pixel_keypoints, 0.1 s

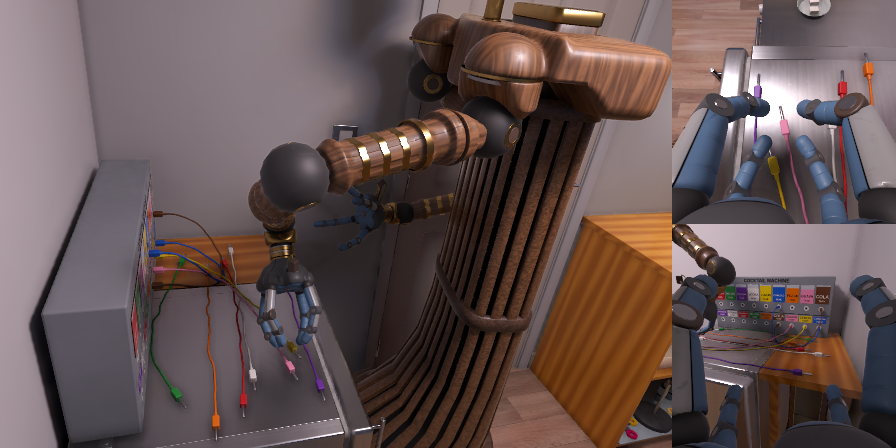R 1 -33 1510, -82 1 -57, -54 31 78, 195, tips 0 -110 179, 109 0 179, 0 109 179, -109 0 179. L -102 256 1084, 13 96 -26, -48 -17 -86, 53, tips 0 35 179, 37 0 179, 0 -37 179, -37 0 179. Base. Camera 810, 10 -89 -45

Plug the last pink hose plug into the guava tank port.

R529483500519465500482498500t500500500i500500500m500500500r500500500 L446597488448679497462673494t500496500i495500500m500505500r504500500 B500500500
